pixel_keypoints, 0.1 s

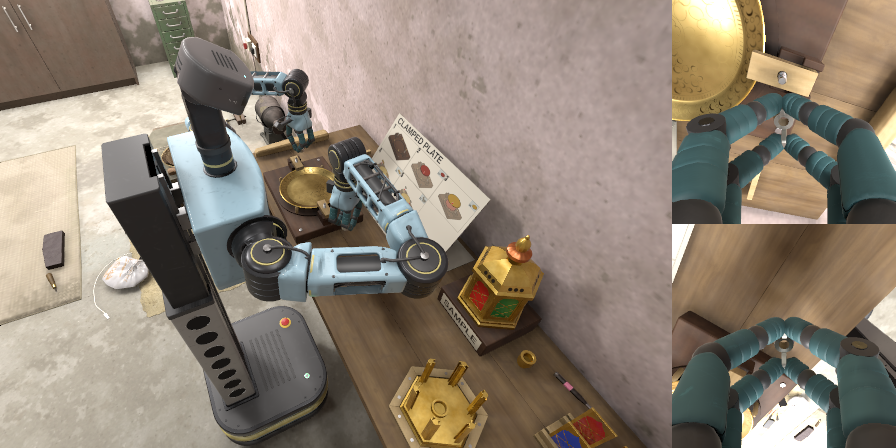R 26 -4 1007, 0 68 73, -49 64 -59, 0, tips 19 -6 130, 19 7 130, -19 6 130, -19 -7 130. L -118 -265 1279, 0 67 74, -67 -54 50, 0, tips 19 5 130, 19 -8 130, -19 -6 130, -19 7 130. Base. Camera 896, 0 -67 -74

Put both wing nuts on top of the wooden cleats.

R493426554495470550493478550t500527481i500459462m500459462r500541463 L462335500462379502467385498t500473482i500540464m500541462r500461465 B500500500
